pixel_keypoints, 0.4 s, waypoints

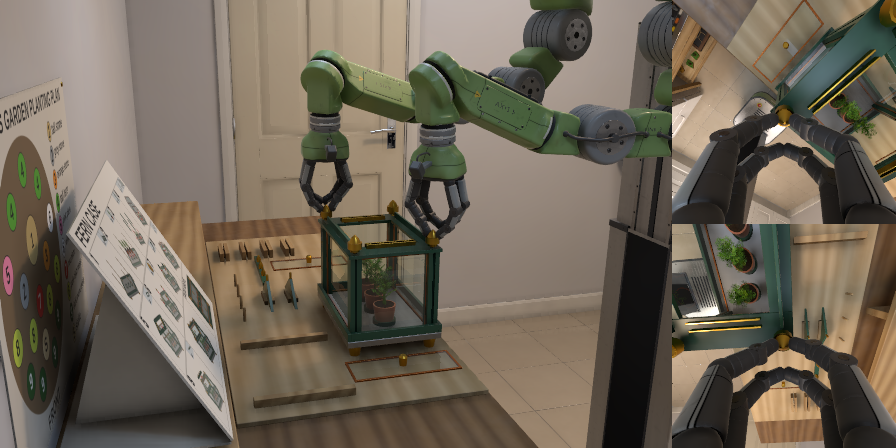R -24 -44 1333, -2 94 35, -98 5 -19, 9, tips 18 -13 146, 18 13 147, -18 5 143, -18 -5 143. L 178 4 1156, 5 94 34, -83 -15 54, 9, tips 19 12 146, 18 -13 147, -18 -5 143, -18 5 143. Base. Camera 550, -1 -96 -27

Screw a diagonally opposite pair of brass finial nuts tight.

R488382500493469499484469503t501520490i500468482m500479488r500521488 L600406501594503500605506504t500481491i500529484m500518490r500482490 B500500500
